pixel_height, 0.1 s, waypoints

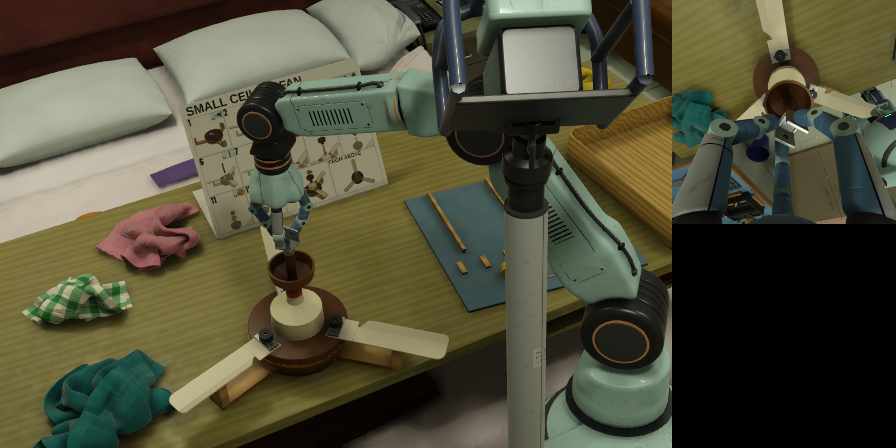R -149 1008 1153, 1 100 0, 87 0 -49, 23, tips 0 -15 143, 20 10 146, -20 9 145. Base. Camera 1290, -4 65 76, 100 6 0

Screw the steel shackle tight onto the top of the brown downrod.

R281233282500501500527t500483503i510508501m491509501 B500500500
